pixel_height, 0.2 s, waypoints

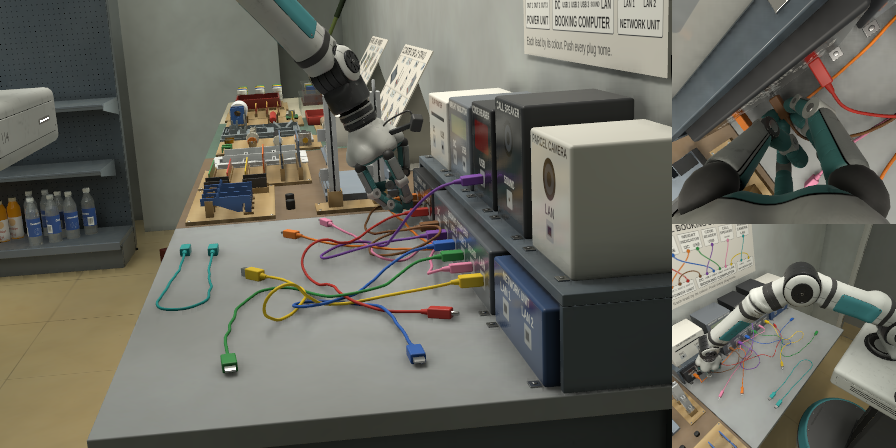R 92 335 1561, 41 91 2, -91 41 -4, 23, tips 0 28 99, 13 -5 148, 10 12 148, -9 12 148, -13 -5 148. Base. Camera 379, -2 23 97, 100 7 0

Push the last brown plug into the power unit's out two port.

R402199044500500500500t500500501i491508495m495501498r500503499l509508495 B500500500
